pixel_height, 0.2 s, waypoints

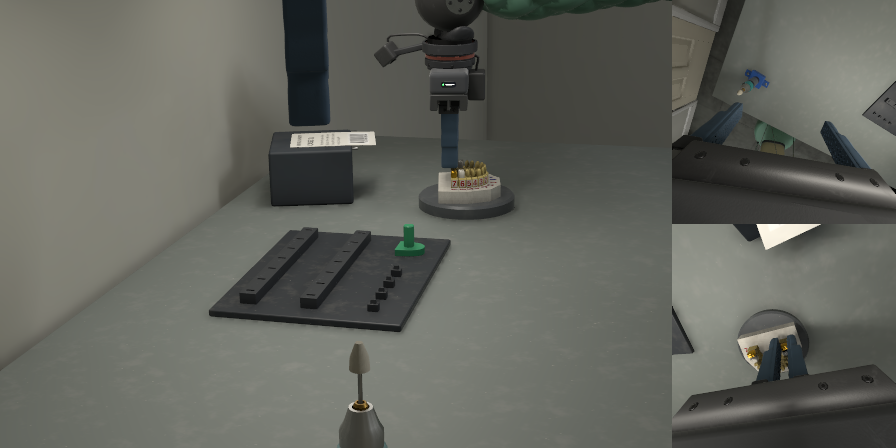R 136 376 1420, 0 100 0, 13 0 99, 11. L -19 119 627, 0 100 0, -1 0 100, 110. Base. Camera 437, -1 31 95, 100 4 0

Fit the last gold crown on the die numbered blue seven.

R449157060500500500515 L309079319 B500500500
